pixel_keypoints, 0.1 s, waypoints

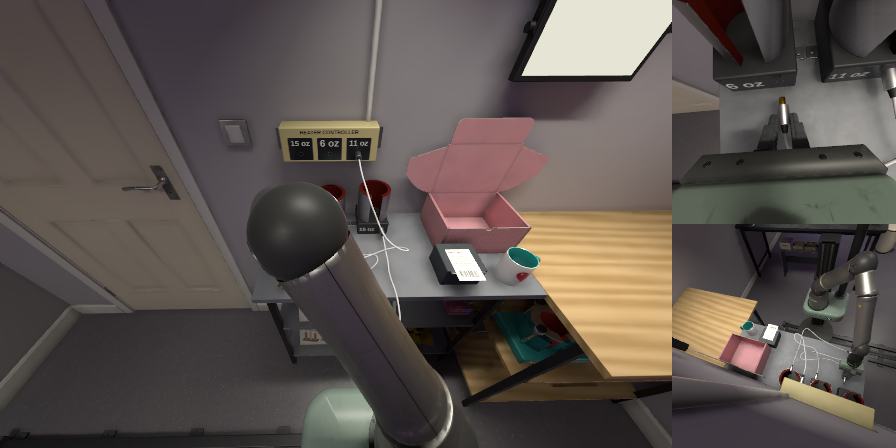R -143 59 790, -1 28 96, 100 -1 1, 16. Base. Head -1 43. Camera 1470, 0 -73 -68

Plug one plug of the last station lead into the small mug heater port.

R452511503456523503462523503 B500501500 E499500
